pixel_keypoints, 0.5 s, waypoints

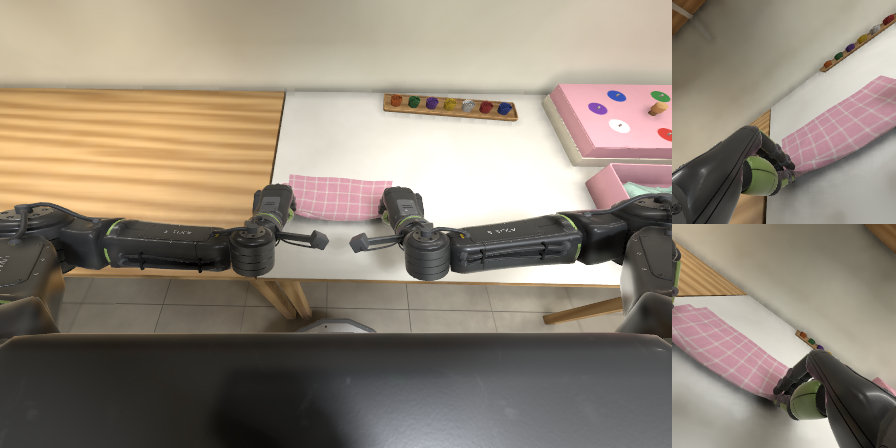R 113 -25 624, -6 16 98, 0 -99 16, 0, tips 15 42 125, 22 52 126, 5 50 125, -13 47 122, -28 49 109. L -108 -32 629, 3 15 99, 0 99 -15, 0, tips 16 -41 125, 22 -52 126, 4 -49 126, -13 -47 122, -28 -49 109. Base. Head 0 62. Camera 568, 0 -47 -88

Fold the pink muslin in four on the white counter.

R563467502547494501547477503t502519492i498489496m500495498r500500500l500500500 L441463500453488500453475500t501480492i497512496m501505498r500499500l500499500 B500500500
